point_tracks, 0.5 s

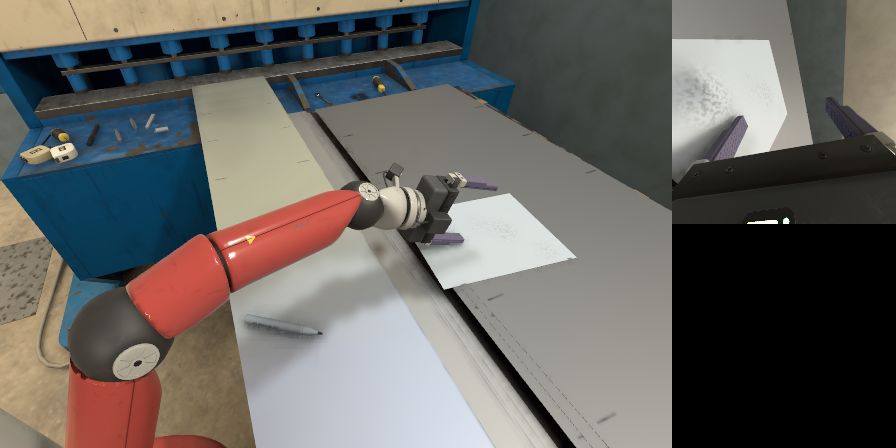R 243 -20 638, 93 4 37, 27 -77 -58, 110. Camera 506, -2 -74 -67
0: (414.0, 208.2, 0.594)
1: (454.0, 238.8, 0.676)
2: (489.5, 181.9, 0.601)

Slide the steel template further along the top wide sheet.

0: (433.6, 205.0, 0.602)
1: (470.9, 235.7, 0.684)
2: (508.0, 178.8, 0.608)
